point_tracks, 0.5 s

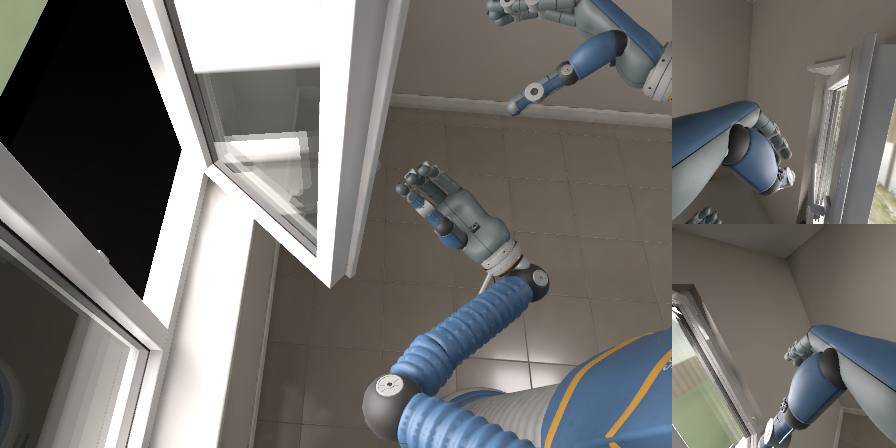R 294 -287 846, -89 19 41, -11 -97 20, 154, tips 26 -17 196, 37 167 199, 7 168 200, -22 168 194. L 158 -62 1034, -72 -44 -53, 22 58 -78, 20, tips 27 -52 198, 37 -98 200, 7 -98 199, -22 -99 194. Camera 2264, 4 -47 -88
0: (587.8, 27.6, 0.797)
1: (519.2, 100.0, 0.829)
2: (500.2, 6.7, 0.864)
3: (0.026, -0.017, 0.196)
4: (0.037, 0.167, 0.199)
5: (0.007, 0.168, 0.200)
6: (-0.022, 0.168, 0.194)
10: (446.9, 218.7, 1.098)
11: (415.0, 198.2, 1.019)
12: (408.3, 187.7, 1.050)
13: (0.027, -0.052, 0.198)
14: (0.037, -0.098, 0.200)
15: (0.007, -0.098, 0.199)
16: (-0.022, -0.099, 0.194)

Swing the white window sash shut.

0: (587.9, 27.8, 0.797)
1: (519.2, 100.2, 0.829)
2: (500.3, 6.7, 0.864)
10: (438.8, 187.1, 1.080)
11: (391.5, 187.6, 1.024)
12: (387.0, 173.5, 1.049)
13: (0.026, -0.052, 0.199)
15: (0.007, -0.098, 0.200)
